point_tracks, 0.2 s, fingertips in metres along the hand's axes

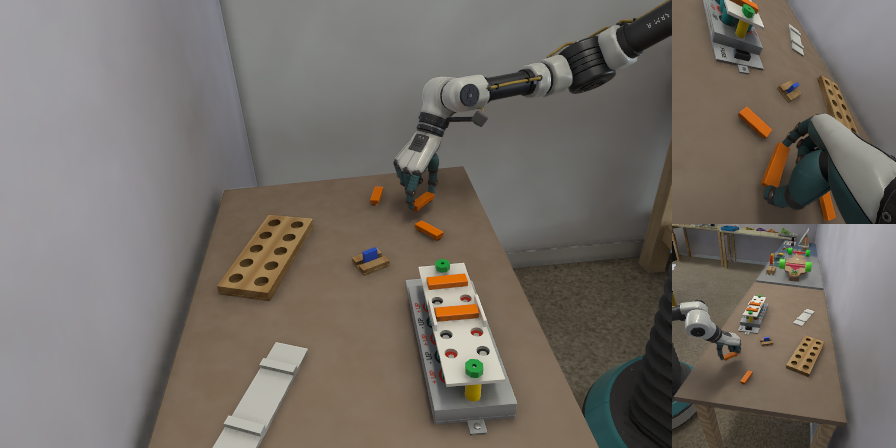R 187 -60 1187, 10 83 55, -68 46 -57, 40, tips 15 9 124, 15 83 126, 6 44 64, -9 41 57, -21 41 52. Base. Camera 667, -10 -83 -55
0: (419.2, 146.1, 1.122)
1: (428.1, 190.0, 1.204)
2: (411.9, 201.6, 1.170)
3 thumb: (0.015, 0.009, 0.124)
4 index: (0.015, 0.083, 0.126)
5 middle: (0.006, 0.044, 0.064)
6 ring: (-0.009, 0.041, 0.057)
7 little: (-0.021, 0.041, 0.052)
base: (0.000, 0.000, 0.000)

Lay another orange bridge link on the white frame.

0: (420.4, 130.2, 1.078)
1: (428.0, 178.5, 1.155)
2: (414.5, 187.1, 1.131)
3 thumb: (0.016, 0.027, 0.124)
4 index: (0.016, 0.065, 0.124)
5 middle: (0.006, 0.045, 0.063)
6 ring: (-0.010, 0.042, 0.056)
7 little: (-0.021, 0.041, 0.051)
